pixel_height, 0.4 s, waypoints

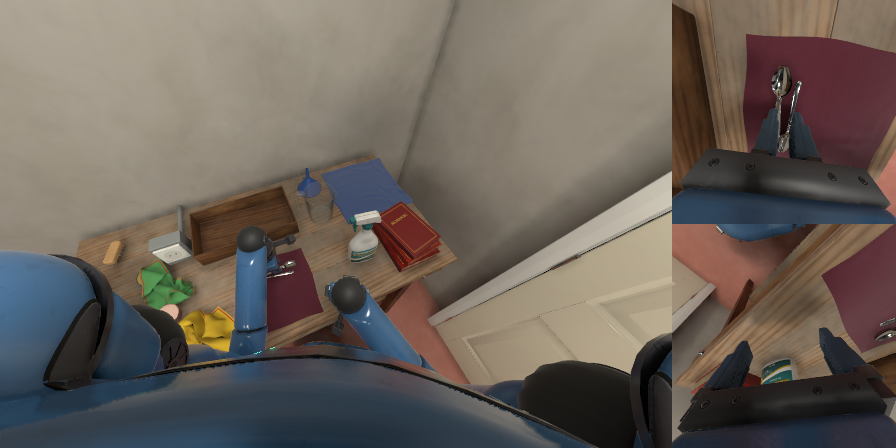R 34 702 212, 3 95 31, -99 0 12, 94. L -208 729 312, 4 99 10, 31 8 -95, 20. Base. Camera 790, 0 83 56, 100 0 0

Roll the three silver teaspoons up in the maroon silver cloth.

R346291090 L273264099510547520500 B500500500
